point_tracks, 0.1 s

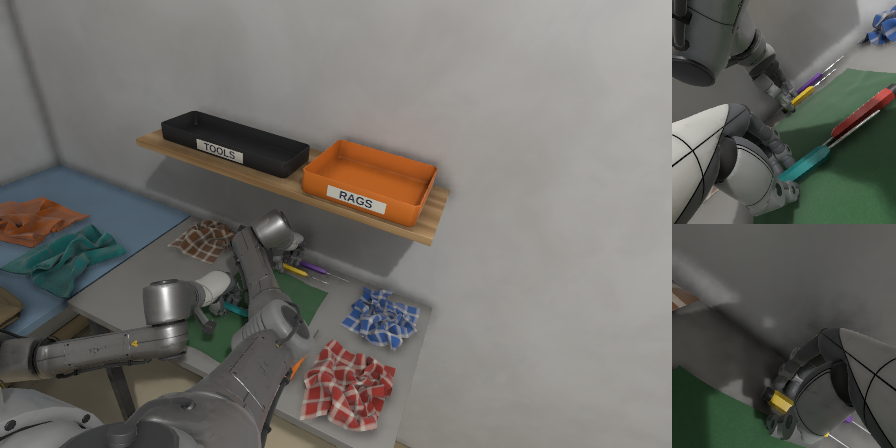R -148 118 1093, -13 81 57, 39 -48 78, 28, tips 15 28 134, 25 73 135, 6 73 135, -12 73 131. L -267 202 932, -4 61 79, -44 70 -56, 13, tips 16 -36 134, 25 -65 135, 6 -65 135, -12 -62 131. Base. Camera 752, 13 -81 -57
0: (286.3, 230.5, 1.025)
1: (279.7, 268.5, 1.074)
2: (288.0, 259.0, 1.112)
3: (0.015, 0.028, 0.134)
4: (0.025, 0.073, 0.135)
5: (0.006, 0.073, 0.135)
6: (-0.012, 0.073, 0.131)
10: (217.1, 280.8, 0.838)
11: (223.3, 310.1, 0.923)
12: (231.3, 299.3, 0.942)
13: (0.016, -0.036, 0.134)
14: (0.025, -0.065, 0.135)
15: (0.006, -0.065, 0.135)
16: (-0.012, -0.062, 0.131)
base: (0.000, 0.000, 0.000)

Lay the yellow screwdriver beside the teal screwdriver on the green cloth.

0: (286.3, 230.5, 1.024)
1: (279.7, 268.4, 1.074)
2: (287.9, 259.0, 1.112)
10: (217.1, 280.7, 0.838)
11: (224.8, 307.9, 0.927)
12: (229.7, 301.3, 0.938)
13: (0.010, -0.057, 0.127)
14: (0.023, -0.054, 0.131)
15: (0.006, -0.060, 0.133)
16: (-0.011, -0.059, 0.130)
